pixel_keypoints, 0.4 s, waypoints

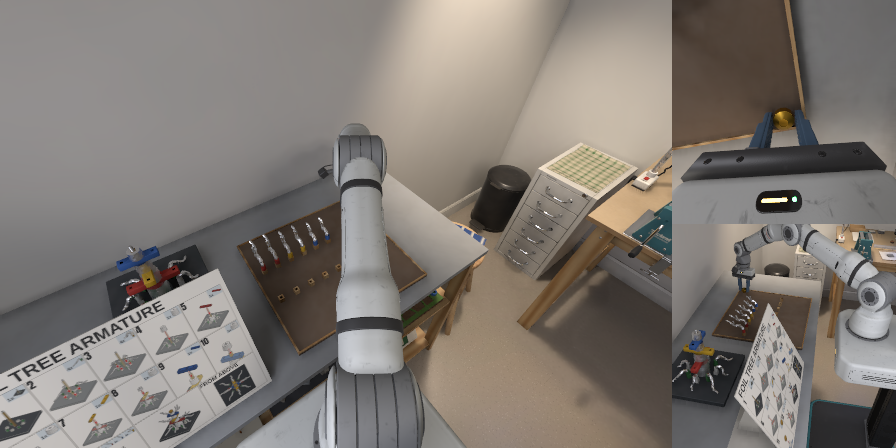R 39 -79 1121, 0 70 72, -44 -64 63, 31. Base. Camera 781, 0 -69 -72

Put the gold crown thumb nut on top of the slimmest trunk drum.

R511420494512465503509460486 B500500500
